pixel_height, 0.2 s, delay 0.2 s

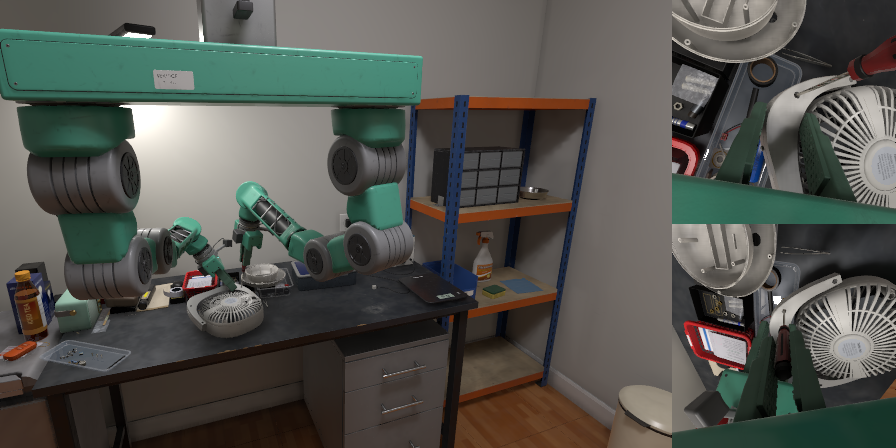R -299 464 1171, -20 96 18, 58 26 -77, 14. L -344 551 1186, 51 84 18, 40 -4 -92, 36. Base. Camera 623, 0 27 96, 100 0 0

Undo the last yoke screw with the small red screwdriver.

R243263159476609521486 L233285073500500500497 B500500500
